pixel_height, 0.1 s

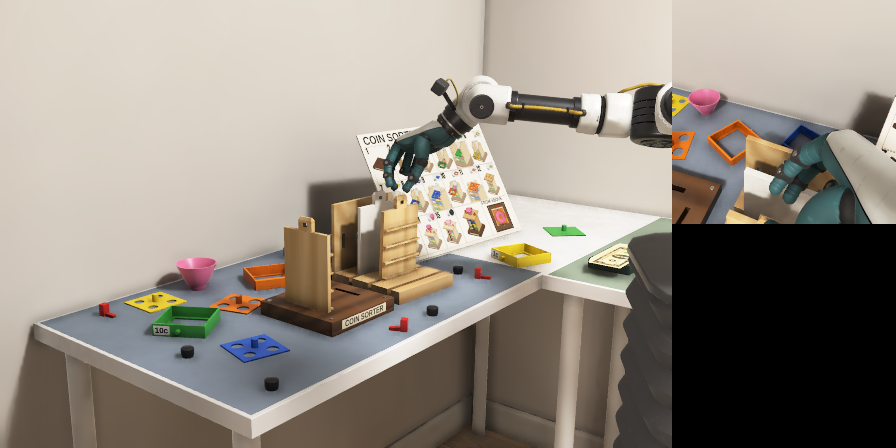R 120 310 1549, -34 88 -32, -71 -1 71, 21, tips 15 29 124, 24 64 125, 6 65 125, -10 40 66, -22 39 60. Base. Camera 516, 0 24 97, 100 1 0

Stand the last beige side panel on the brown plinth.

R400193187502500501501t500500500i500501500m500500500r500500500l500500500 B500500500
